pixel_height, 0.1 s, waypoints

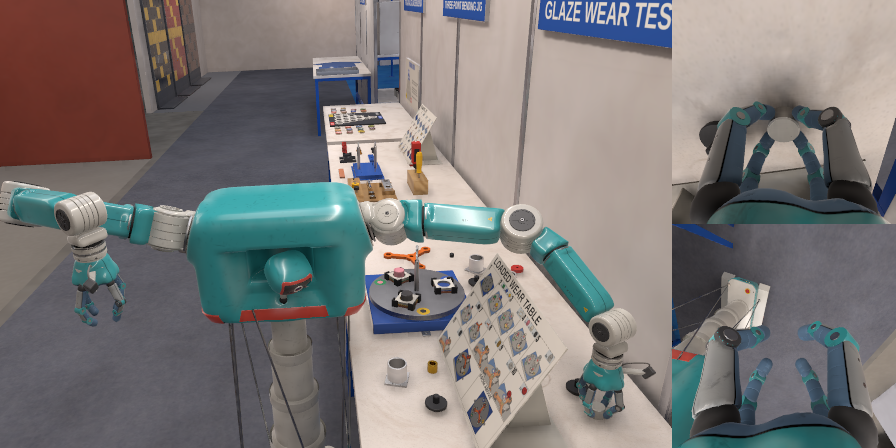R -484 564 940, 0 100 1, -90 0 43, 44, tips 0 -29 123, 29 0 123, 0 29 123, -29 0 123. L 551 876 975, 0 100 1, 56 1 -83, 31, tips 0 21 124, 22 0 124, 0 -23 124, -22 0 124. Base. Camera 897, -2 38 92, 100 4 0

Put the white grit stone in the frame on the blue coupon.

R104312333499500501499t500500500i500500500m500500500r500500500 L597407022499500499482t500483491i477500487m500523487r523500487 B500500500
